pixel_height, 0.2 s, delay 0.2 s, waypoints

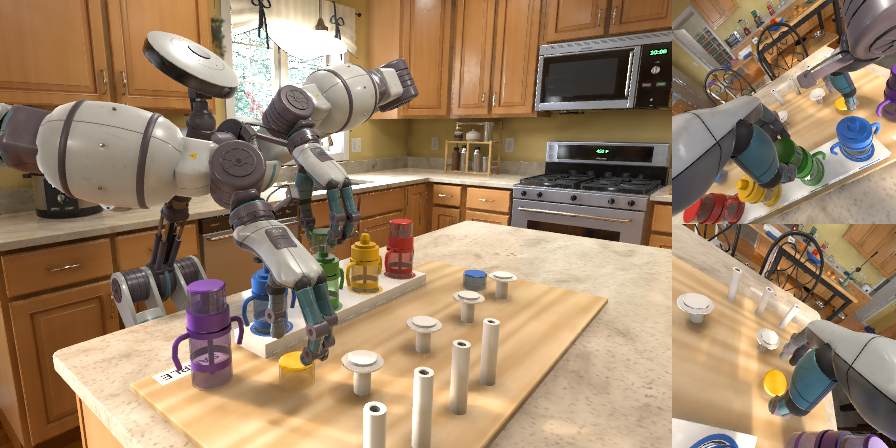R -59 291 594, 0 100 -1, 63 0 -78, 71, tips 21 12 153, 34 103 155, 9 104 154. L -24 192 819, 0 100 -1, -74 0 67, 42, tips 22 -26 153, 34 -89 154, 9 -89 154. Base. Camera 373, 0 21 98, 100 0 0

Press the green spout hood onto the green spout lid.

R294336083500500500501t500499500i500500500 L323244159500501500485t503465490i498518495m499517494 B499500500
